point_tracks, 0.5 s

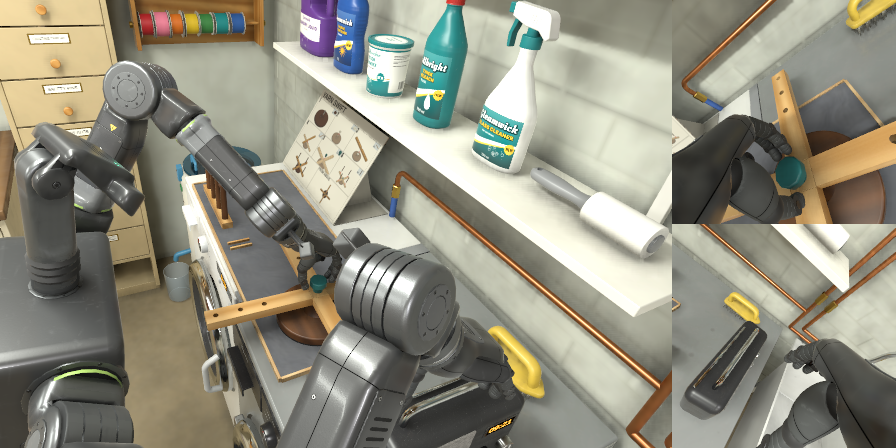R 115 186 504, -8 82 57, 89 -19 41, 96, tips 15 -12 123, 21 106 124, 4 106 125, -13 107 122, -28 104 102. L -39 120 964, -8 82 56, -83 26 -49, 46, tips 15 -16 124, 23 -77 126, 6 -77 126, -10 -40 66, -22 -39 59. Base. Camera 762, 8 -82 -57
0: (463.9, 313.3, 0.436)
1: (394.5, 407.4, 0.480)
2: (477.3, 371.8, 0.527)
3: (0.015, -0.012, 0.123)
4: (0.021, 0.106, 0.124)
5: (0.004, 0.106, 0.125)
6: (-0.013, 0.107, 0.122)
7: (-0.028, 0.104, 0.102)
10: (320.3, 233.6, 0.897)
11: (303.8, 283.7, 0.948)
12: (329.9, 273.9, 0.980)
13: (0.015, -0.016, 0.124)
14: (0.023, -0.077, 0.126)
15: (0.006, -0.077, 0.126)
16: (-0.010, -0.040, 0.066)
17: (-0.022, -0.039, 0.059)
base: (0.000, 0.000, 0.000)

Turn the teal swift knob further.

0: (464.3, 312.9, 0.436)
1: (395.0, 407.0, 0.481)
2: (477.7, 371.5, 0.528)
10: (320.5, 234.0, 0.896)
11: (318.9, 289.8, 0.937)
12: (316.2, 269.2, 0.991)
17: (-0.021, -0.039, 0.059)
